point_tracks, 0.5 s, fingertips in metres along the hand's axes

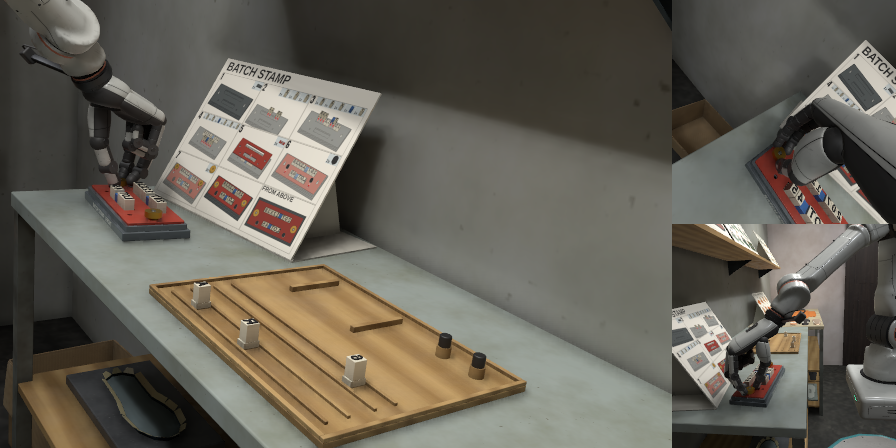R -388 -86 1375, -11 95 30, 56 -19 81, 13, tips 14 49 175, 35 84 178, 9 83 177, -14 61 79, -31 59 72. Base. Camera 388, 12 -95 -27
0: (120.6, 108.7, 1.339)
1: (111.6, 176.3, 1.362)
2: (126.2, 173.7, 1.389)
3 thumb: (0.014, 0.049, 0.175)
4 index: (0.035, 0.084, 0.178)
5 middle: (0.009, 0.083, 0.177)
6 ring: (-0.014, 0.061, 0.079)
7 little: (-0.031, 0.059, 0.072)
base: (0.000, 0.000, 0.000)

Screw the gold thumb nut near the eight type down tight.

0: (120.0, 108.7, 1.341)
1: (113.5, 175.6, 1.370)
2: (124.8, 175.1, 1.381)
3 thumb: (0.033, 0.077, 0.164)
4 index: (0.030, 0.068, 0.172)
5 middle: (0.008, 0.070, 0.171)
6 ring: (-0.015, 0.060, 0.080)
